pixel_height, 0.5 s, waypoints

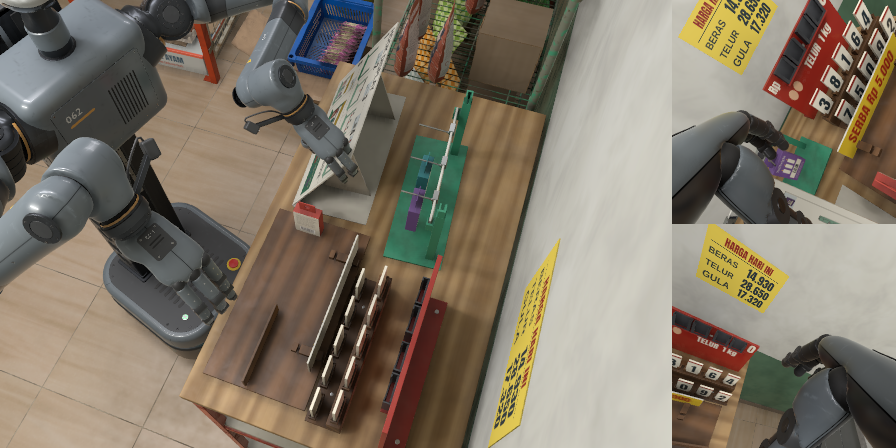R -220 799 346, 0 100 0, 79 0 -61, 96, tips 17 -13 122, 29 106 123, 6 107 125, -18 107 121. L -33 1053 715, 18 97 18, -72 0 69, 78, tips 16 0 124, 28 -94 125, 6 -94 125, -13 -40 67. Camera 1323, -2 88 47, 100 2 0

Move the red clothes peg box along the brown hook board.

R193276524 L305203134501453499499t500500500i500500500m500500500r500500500
